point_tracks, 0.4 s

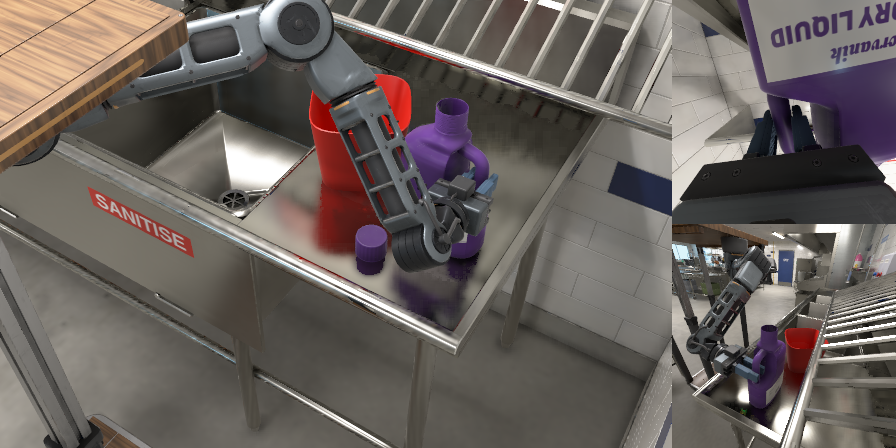R 246 -73 1267, 54 -47 70, -84 -36 40, 24. Camera 1891, -1 -70 -72
0: (450.5, 212.5, 1.183)
1: (493.4, 183.8, 1.258)
2: (469.2, 174.9, 1.275)

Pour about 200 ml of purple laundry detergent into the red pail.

0: (450.3, 216.0, 1.186)
1: (486.5, 184.6, 1.266)
2: (474.9, 180.0, 1.274)
